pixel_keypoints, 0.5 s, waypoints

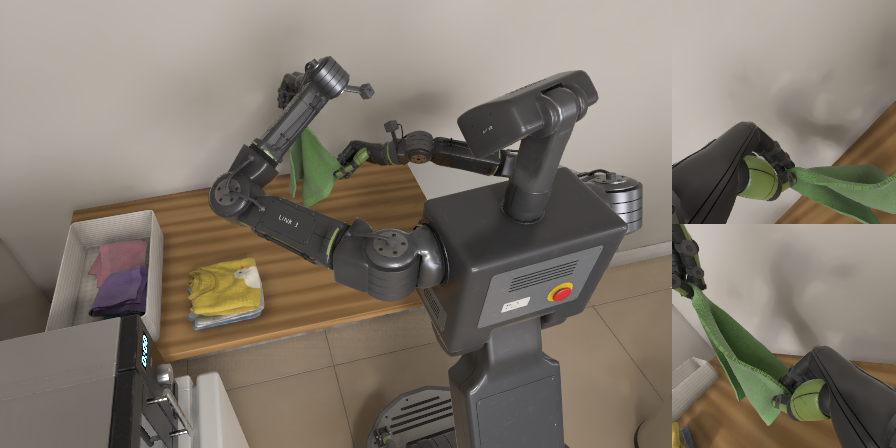R 2 -138 1271, -77 63 11, -43 -64 63, 0, tips 16 40 125, 21 53 126, 3 49 126, -12 47 121, -27 49 109. L -92 -264 1155, -39 54 75, 16 84 -53, 0, tips 16 -38 125, 21 -53 126, 4 -53 126, -12 -47 122, -28 -49 109. Base. Camera 1863, -3 -71 -71

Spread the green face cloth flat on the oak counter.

R546350488518406500512396504t502525490i499486494m501493496r500500500l500501500 L474275509463339514463333511t501477490i499515494m500507496r500499499l500500500 B500500500
